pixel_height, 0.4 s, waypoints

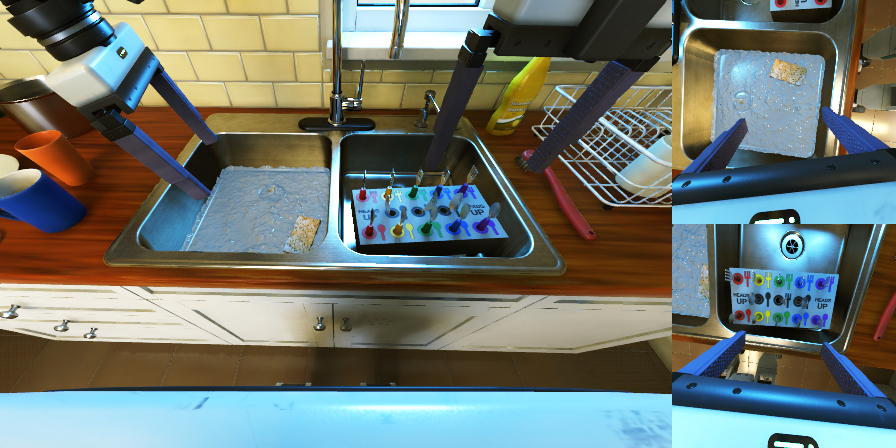R 199 181 250, -1 100 1, 100 1 -3, 128. L -222 231 313, 24 96 11, 21 6 -97, 128. Base. Head 0 52. Camera 489, 0 79 61, 100 0 0

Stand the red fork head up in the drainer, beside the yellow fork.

R523164317499500499500 L202160258500500500501
